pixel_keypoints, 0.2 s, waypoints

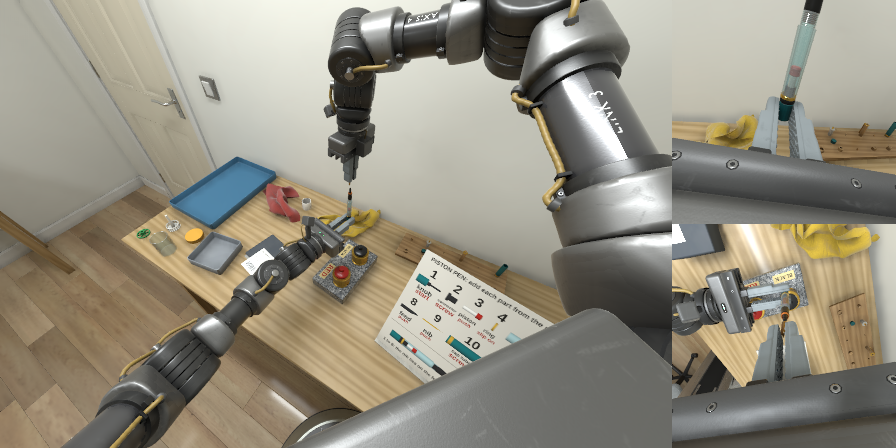R 35 -121 642, 0 67 74, 66 -56 50, 5. L 36 -13 758, 70 -53 48, 71 52 -47, 12. Base. Head -20 48. Camera 749, 0 -67 -74

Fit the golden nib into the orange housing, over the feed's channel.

R516367517512435517516430511 L481526499514494503509490496 B501500500
